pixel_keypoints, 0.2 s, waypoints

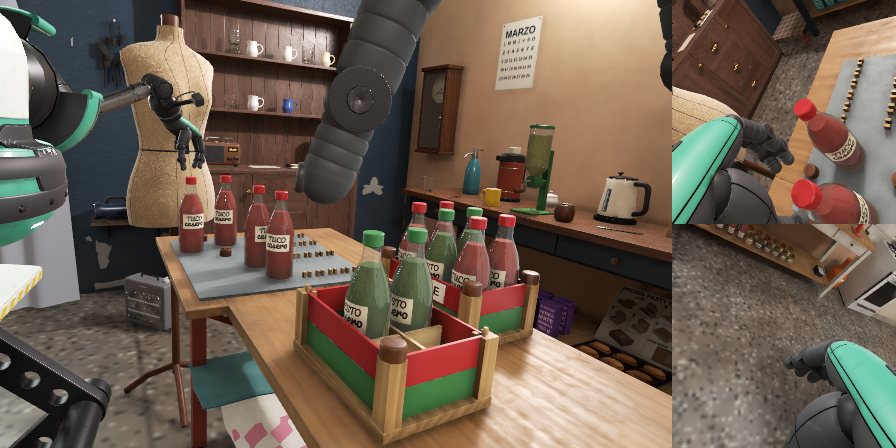R 57 -13 121, -7 97 21, 100 7 -3, 96, tips 15 -12 123, 21 106 124, 4 106 125, -13 107 122, -28 104 102. L -397 -163 1187, -4 97 23, -28 21 -94, 44, tips 14 -17 124, 24 -77 125, 6 -77 125, -10 -40 66, -21 -39 60. Base. Camera 368, 6 -98 -21

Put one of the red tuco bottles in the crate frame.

R793039496t500500500i500500500m500500500r500500500 L353346501349415505360412498t500500500r500500500l500500500 B500500500
